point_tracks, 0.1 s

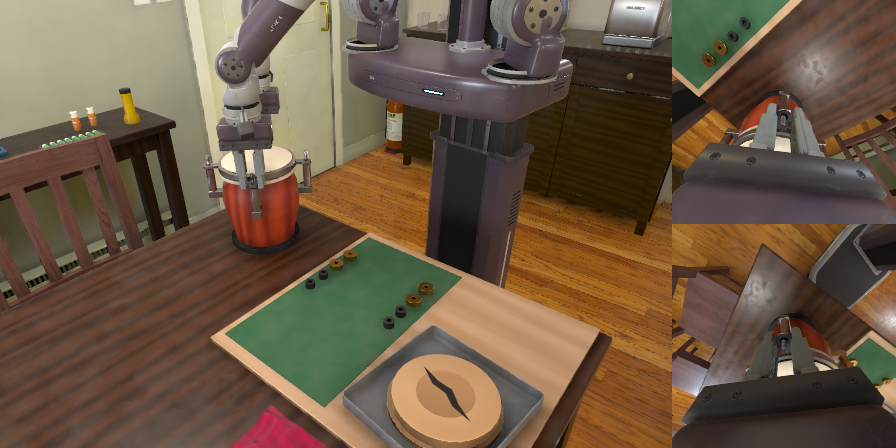R -175 -191 1123, 1 87 50, 100 -3 2, 23. L -164 -85 942, 4 86 51, -100 5 -1, 23. Base. Camera 597, -3 -86 -51
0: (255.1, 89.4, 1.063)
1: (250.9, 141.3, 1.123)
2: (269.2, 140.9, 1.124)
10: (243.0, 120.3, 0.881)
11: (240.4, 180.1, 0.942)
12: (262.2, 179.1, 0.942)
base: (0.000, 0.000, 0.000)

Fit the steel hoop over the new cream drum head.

0: (255.3, 91.4, 1.066)
1: (256.3, 142.8, 1.127)
2: (264.8, 142.6, 1.127)
10: (243.6, 123.0, 0.882)
11: (246.4, 182.4, 0.943)
12: (256.6, 182.0, 0.943)
